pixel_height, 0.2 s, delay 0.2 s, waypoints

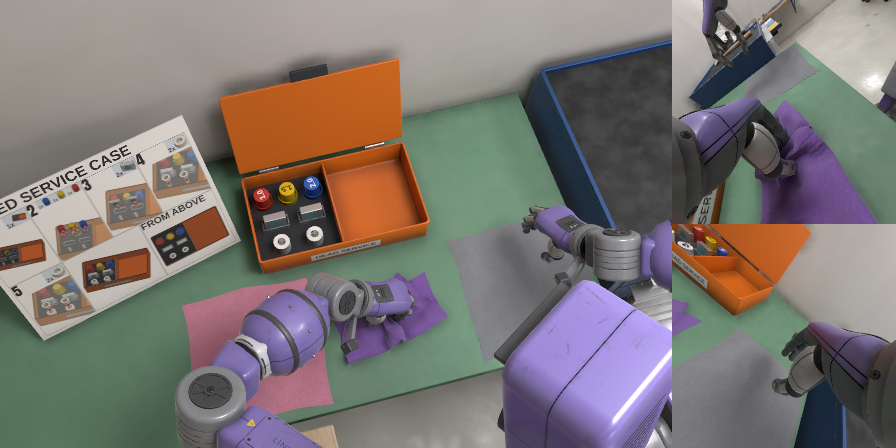R 346 1192 492, -1 100 2, -39 -2 92, 44, tips 15 29 124, 21 88 125, 4 88 125, -10 40 66. L 70 1284 387, 1 100 1, -94 2 -33, 26, tips 15 -20 124, 21 -61 125, 4 -62 125, -12 -62 121. Base. Camera 1300, -2 91 41, 100 3 0

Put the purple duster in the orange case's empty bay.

R540245108500501500499t500500500i500500500m500500499r500500500 L389317012500500499485t501491500i500508500m500507500r500506500 B500500500
